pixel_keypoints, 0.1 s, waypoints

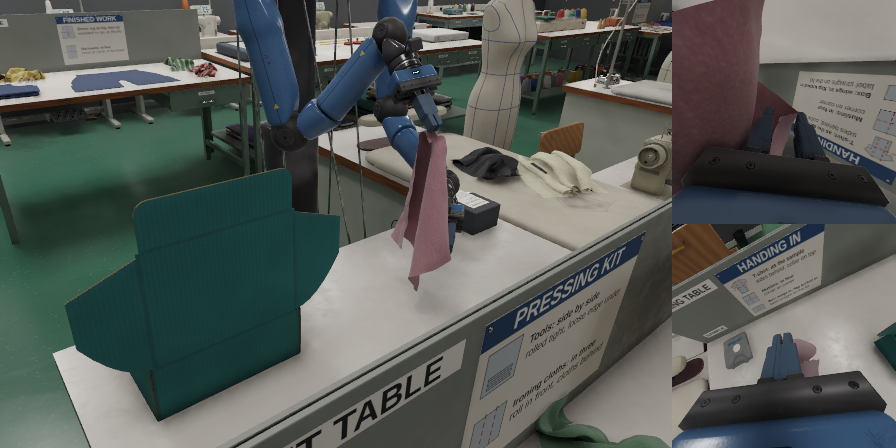R 196 -202 1030, 36 89 -27, -91 27 -33, 2. L 230 46 1129, -20 65 -73, 98 12 -16, 31. Base. Camera 724, 3 -89 -46

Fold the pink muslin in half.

R572277500601347501590351499 L605478499612530500593527499 B500500500
